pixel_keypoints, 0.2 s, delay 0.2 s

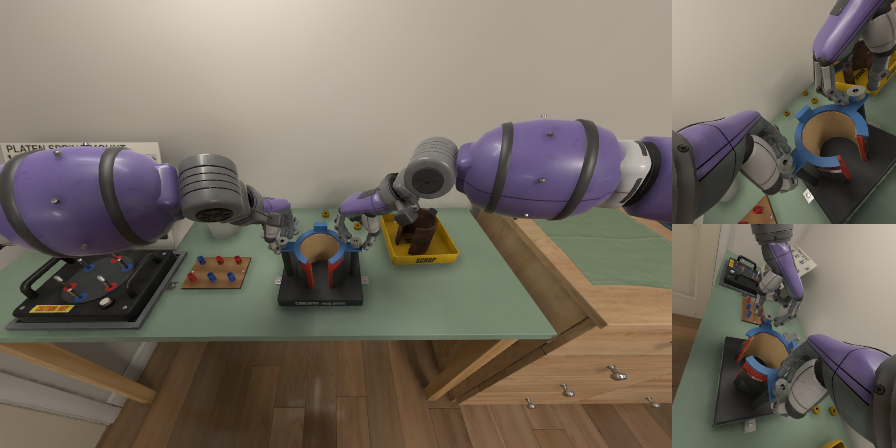R 43 35 487, 0 75 67, -84 -36 41, 31, tips 15 24 124, 24 70 126, 7 70 125, -10 40 66. L -117 36 487, 0 74 67, -24 65 -72, 31, tips 15 -24 124, 23 -70 126, 6 -70 126, -10 -40 66. Base. Head 0 42. Camera 1304, 0 -74 -67

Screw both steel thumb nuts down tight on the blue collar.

R522454503528521529509524478t500504500i500495500m500497500r500500499 L435454503448533509442514494t500496500i500504500m500505500r500500500 B500500500
